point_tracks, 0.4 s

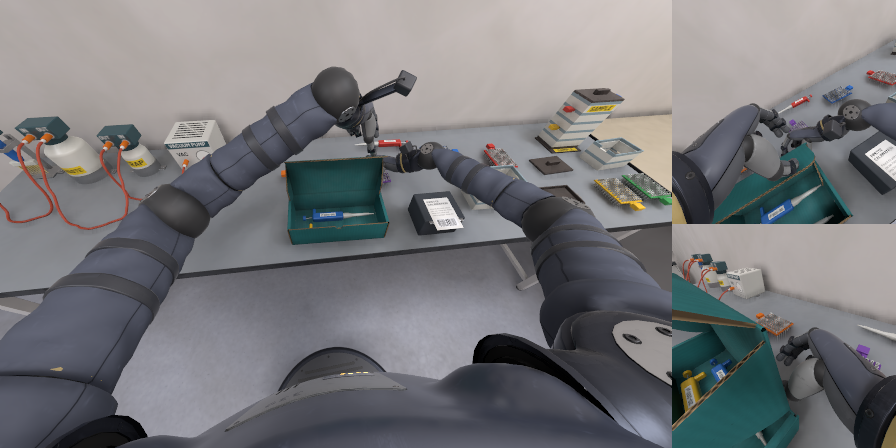R 74 -133 724, -61 67 42, -53 -74 42, 26, tips 15 26 124, 24 67 125, 6 67 125, -10 40 66, -22 39 59. L 89 -197 541, 36 46 81, -6 88 -47, 44, tips 15 -18 124, 23 -77 125, 7 -77 125, -10 -40 66, -21 -39 59. Base. Camera 584, 0 -59 -81
0: (384.2, 152.1, 0.674)
1: (362.1, 186.7, 0.714)
2: (354.0, 177.3, 0.734)
3: (0.015, 0.026, 0.124)
4: (0.024, 0.067, 0.125)
5: (0.006, 0.067, 0.125)
6: (-0.010, 0.040, 0.066)
7: (-0.022, 0.039, 0.059)
10: (358.1, 95.5, 0.443)
11: (371.9, 151.0, 0.526)
12: (371.4, 132.3, 0.556)
13: (0.015, -0.018, 0.124)
14: (0.023, -0.077, 0.125)
15: (0.007, -0.077, 0.125)
16: (-0.010, -0.040, 0.066)
17: (-0.021, -0.039, 0.059)
base: (0.000, 0.000, 0.000)

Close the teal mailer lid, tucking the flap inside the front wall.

0: (384.2, 152.8, 0.675)
1: (362.1, 187.2, 0.716)
2: (354.1, 177.7, 0.736)
4: (0.024, 0.068, 0.125)
5: (0.006, 0.068, 0.125)
7: (-0.021, 0.039, 0.059)
10: (359.5, 112.2, 0.449)
11: (372.7, 168.6, 0.525)
12: (372.9, 142.3, 0.566)
13: (0.015, -0.003, 0.123)
14: (0.023, -0.085, 0.125)
15: (0.007, -0.085, 0.125)
16: (-0.010, -0.041, 0.066)
